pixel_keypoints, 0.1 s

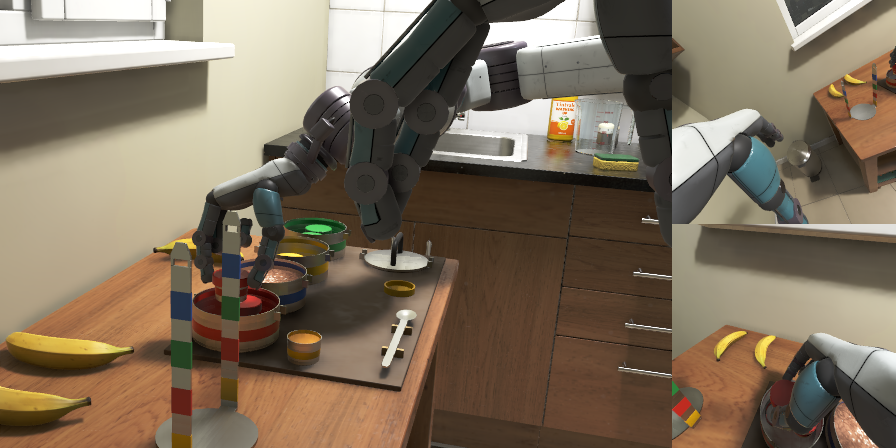R -140 64 1019, -14 98 -16, -97 -11 21, 28, tips 21 25 153, 22 90 155, 9 56 79. L 95 -9 366, -5 96 26, 99 7 -9, 119, tips 22 14 152, 30 -130 154, 6 -130 154. Base. Camera 447, 5 -96 -26

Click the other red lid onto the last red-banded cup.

R409453498406585499383580496t502518497i502483497m500500501 L726108500 B500500500
